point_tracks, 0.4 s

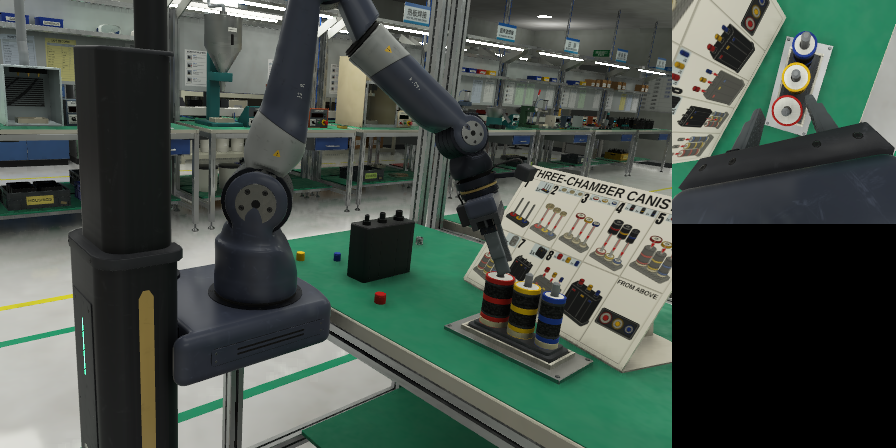R 286 63 923, 34 93 9, -34 21 -92, 61. Base. Camera 413, 7 -97 -25
0: (480.0, 193.8, 0.912)
1: (503.6, 253.5, 0.960)
2: (501.0, 266.6, 0.886)
base: (0.000, 0.000, 0.000)

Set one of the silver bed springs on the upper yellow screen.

0: (471.0, 161.4, 0.949)
1: (493.1, 221.4, 0.988)
2: (492.5, 228.6, 0.936)
